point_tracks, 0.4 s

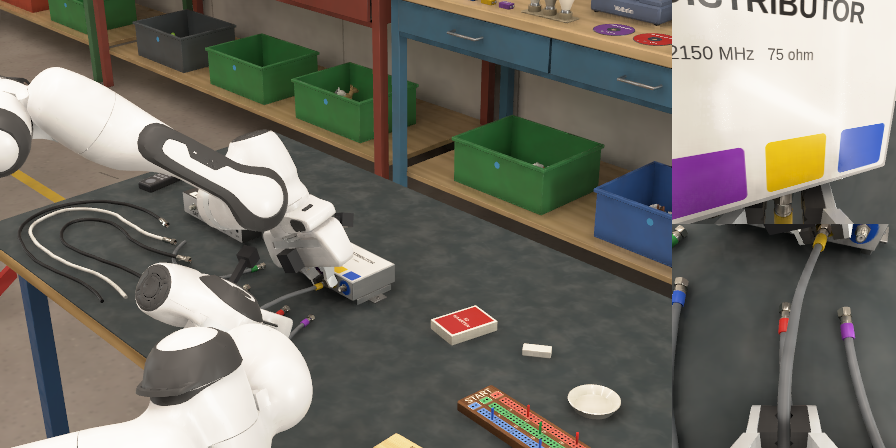R -138 155 1825, 43 23 87, 85 21 -48, 6. L -22 96 1934, 43 86 27, 59 -4 -81, 20. Camera 968, -3 -90 -44
0: (211.7, 305.7, 1.721)
1: (243.9, 316.2, 1.831)
2: (257.1, 320.2, 1.819)
10: (292.1, 218.6, 1.902)
11: (329.3, 278.7, 1.918)
12: (315.9, 278.7, 1.950)

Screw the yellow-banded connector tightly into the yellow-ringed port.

0: (212.3, 306.1, 1.721)
1: (245.2, 316.6, 1.831)
2: (257.1, 320.1, 1.820)
10: (293.9, 218.7, 1.900)
11: (327.6, 279.2, 1.924)
12: (318.4, 278.8, 1.945)
